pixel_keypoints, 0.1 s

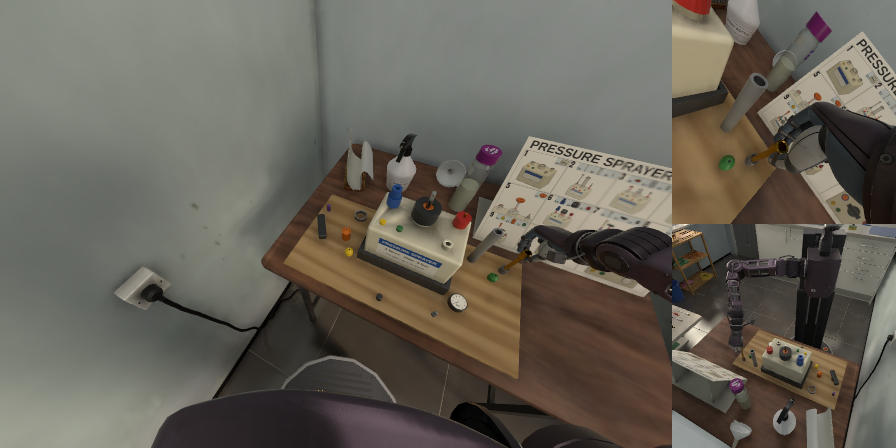R 453 69 549, 0 59 80, 13 -80 59, 14, tips 13 24 105, 20 51 106, 5 51 106, -8 34 56, -18 33 50. Base. Camera 602, 0 -60 -80

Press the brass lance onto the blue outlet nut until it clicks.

R730494490692545499688535485t500508497i499497498m500497498r500499499l500500500 B500500500
